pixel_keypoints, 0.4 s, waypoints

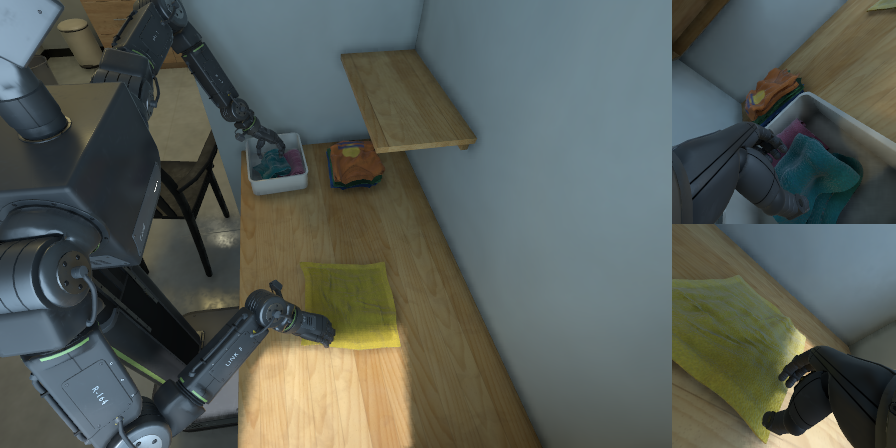R -53 276 834, -2 63 78, 100 0 2, 40, tips 13 13 105, 18 66 105, 3 65 105, -10 66 102, -23 68 92. L -234 -245 1174, -8 63 77, -98 11 -19, 56, tips 13 -5 104, 17 -74 105, 3 -74 105, -10 -74 102, -23 -76 91. Base. Camera 864, 2 -62 -78

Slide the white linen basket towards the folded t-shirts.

R477631500466661500492660500t500500500i500500500m500501499r500500500l500500500 L461347485457388502478378493t500500500i500500500m500500500r499500500l500500500 B500500500
